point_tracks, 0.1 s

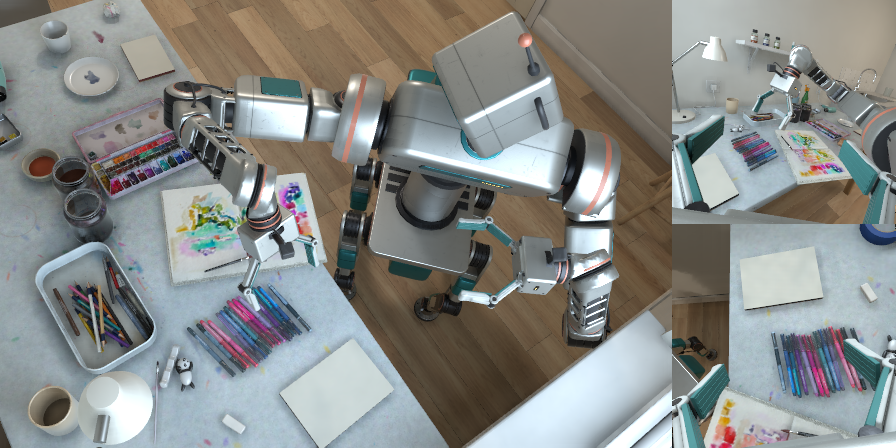R -104 126 1224, 15 74 65, -73 53 -43, 144. L 238 66 1154, -100 -10 -2, 8 -86 51, 144. Camera 1318, 13 -49 -86
0: (271.4, 242.2, 1.145)
1: (314.2, 261.9, 1.259)
2: (253.0, 307.5, 1.189)
10: (518.3, 262.7, 1.156)
11: (456.0, 220.7, 1.196)
12: (458.4, 295.6, 1.113)

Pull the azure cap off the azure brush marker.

0: (275.2, 247.3, 1.151)
1: (317.5, 265.2, 1.265)
2: (257.5, 312.0, 1.196)
10: (518.3, 262.6, 1.156)
11: (456.0, 220.5, 1.196)
12: (458.4, 295.4, 1.113)
